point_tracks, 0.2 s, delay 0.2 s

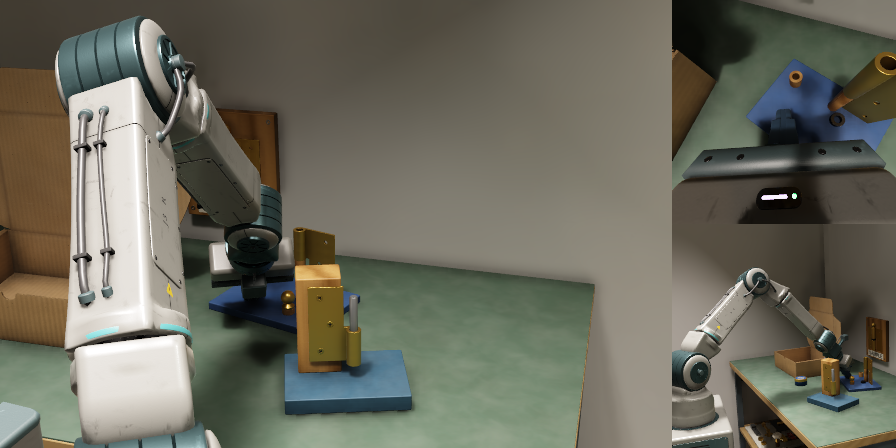R -123 96 1368, -10 46 88, 99 -8 15, 0. Base. Camera 1494, -1 -93 -38
0: (250.9, 253.7, 1.262)
1: (242.4, 290.7, 1.366)
2: (256.3, 289.5, 1.369)
base: (0.000, 0.000, 0.000)

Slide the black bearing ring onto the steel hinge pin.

0: (251.1, 241.8, 1.255)
1: (232.8, 281.7, 1.356)
2: (267.8, 278.9, 1.363)
